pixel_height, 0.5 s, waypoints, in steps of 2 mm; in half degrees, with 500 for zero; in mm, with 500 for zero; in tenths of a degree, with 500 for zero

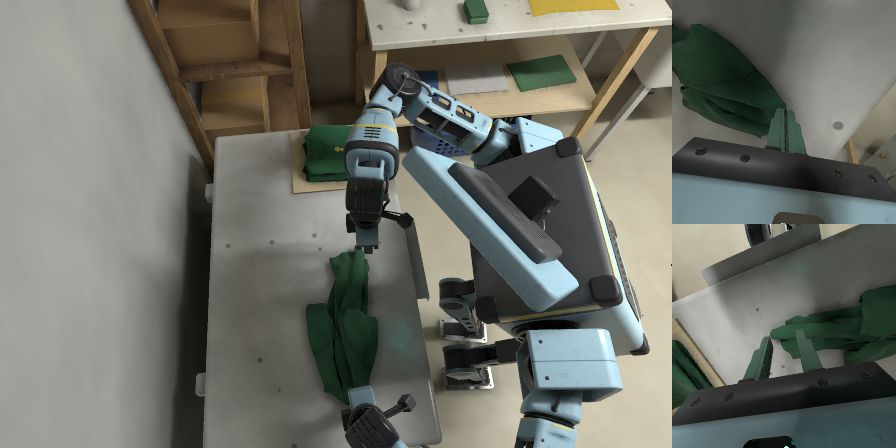R 51 979 481, 6 100 0, -1 0 -100, 33. L 24 1055 131, -7 93 37, 17 38 -91, 2. Base. Camera 1940, -2 88 48, 100 3 0

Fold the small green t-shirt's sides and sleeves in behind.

R367240480 L359395442500499500498 B499516497
